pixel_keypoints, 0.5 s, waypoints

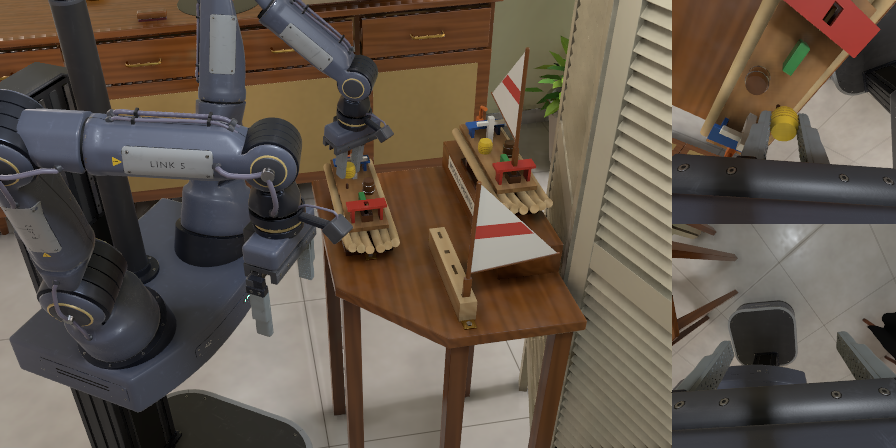R -67 98 1028, 4 80 59, -42 55 -72, 110. L 26 -116 1608, -7 72 69, -80 38 -47, 27. Base. Camera 990, -4 -80 -59

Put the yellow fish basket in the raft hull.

R442501500 L515358518503430519517421516 B500500500
